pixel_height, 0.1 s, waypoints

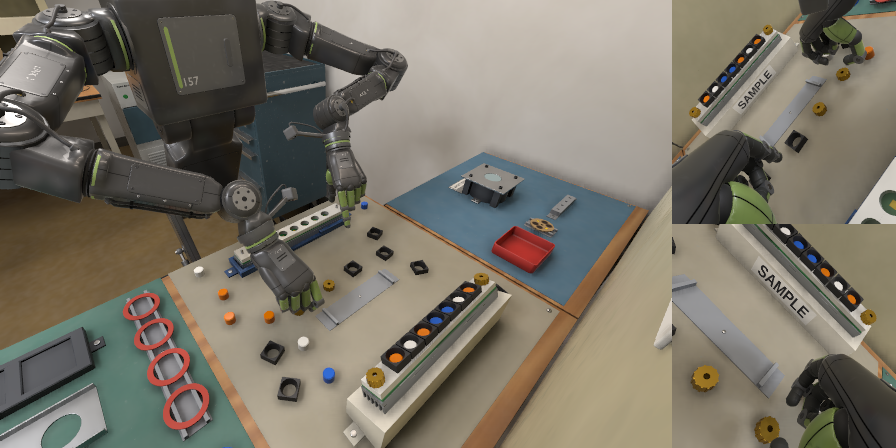R -69 490 388, 0 100 0, 79 0 -61, 19, tips 17 24 106, 17 71 107, 6 44 74, -10 40 66, -21 39 60. L 13 433 619, 0 100 0, -35 0 94, 67, tips 15 7 124, 18 -103 125, 5 -45 88, -10 -41 66, -21 -39 60. Base. Camera 520, 1 61 79, 100 -1 0

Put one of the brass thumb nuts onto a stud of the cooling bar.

R297301030500500500501t500500500i500500500m500500499r500500499l500500500 L339208087500500500503t500504499i498498499m500502487r500500500l500500500 B500500500
